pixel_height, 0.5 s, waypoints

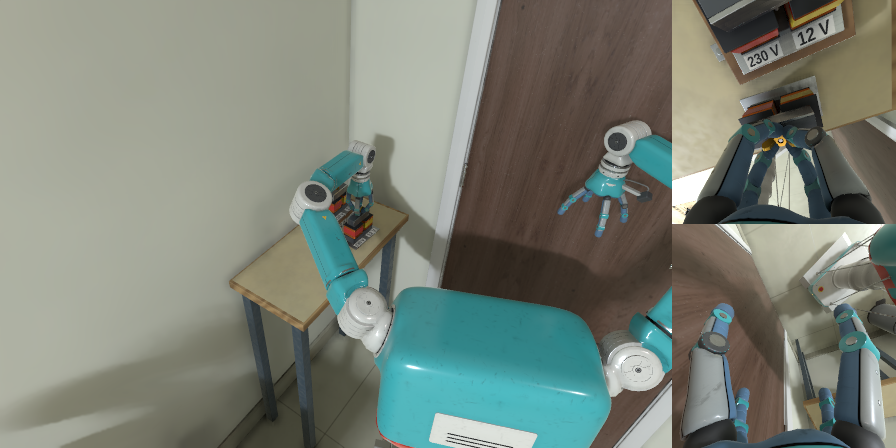R 643 679 876, 0 100 0, -97 0 22, 126, tips 0 -73 123, 72 0 123, 0 72 123, -72 0 123. L 75 881 1167, 0 100 1, 21 -1 98, 9, tips 0 6 123, 10 0 123, 0 -17 122, -12 0 122. Base. Camera 986, 0 63 78, 100 0 0

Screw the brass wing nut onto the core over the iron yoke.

R591214307 L359210103500628500491t501489493i486501492m503515492r509501495 B500500500
